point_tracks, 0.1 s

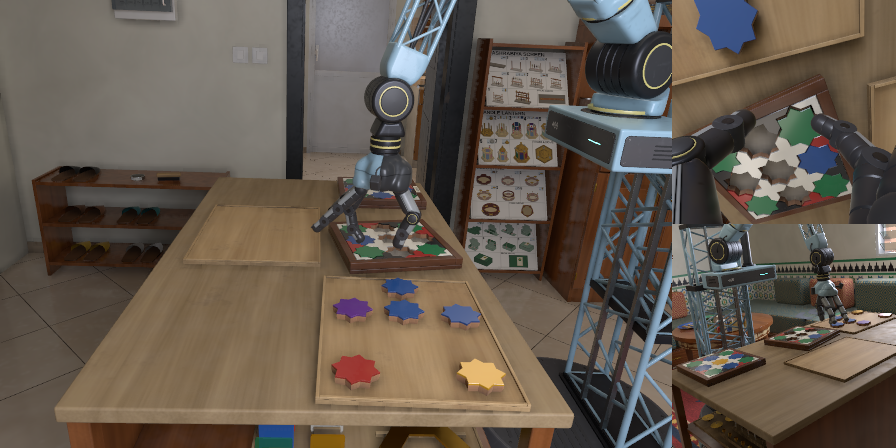R 89 24 1065, -4 94 35, -96 -13 26, 58, tips 0 -42 176, 30 125 157, 0 39 178, -30 124 157. Base. Camera 466, 4 -94 -34
0: (381.8, 178.5, 1.023)
1: (396.4, 237.2, 1.054)
2: (359.6, 231.9, 1.075)
3: (0.000, -0.042, 0.176)
4: (0.030, 0.125, 0.157)
5: (0.000, 0.039, 0.178)
6: (-0.030, 0.124, 0.157)
base: (0.000, 0.000, 0.000)

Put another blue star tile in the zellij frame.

0: (392.5, 188.7, 0.975)
1: (407.3, 250.3, 1.005)
2: (369.0, 243.9, 1.029)
6: (-0.030, 0.125, 0.157)
